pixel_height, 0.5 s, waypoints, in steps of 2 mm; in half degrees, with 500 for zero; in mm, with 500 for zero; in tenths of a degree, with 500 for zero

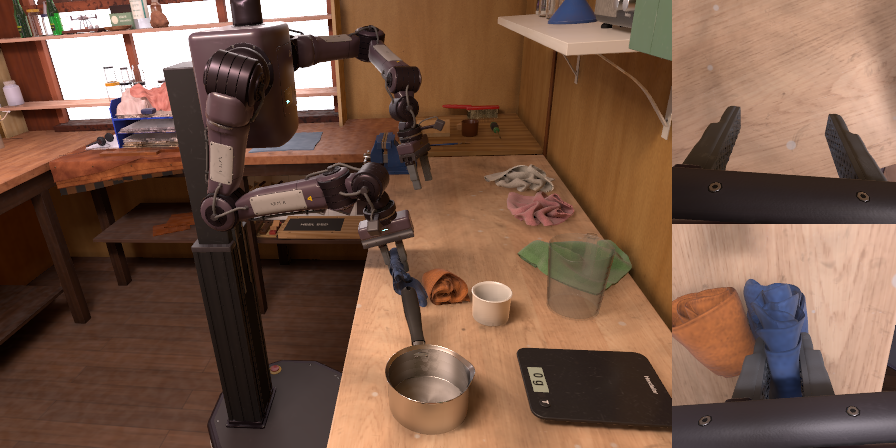R 98 554 961, 25 97 -3, -96 26 11, 20. L 210 492 1331, 22 96 -14, -52 0 -85, 68. Base. Camera 1514, -3 42 91, 100 7 0

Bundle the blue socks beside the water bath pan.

R386276467501500509491 L422180511 B500500500
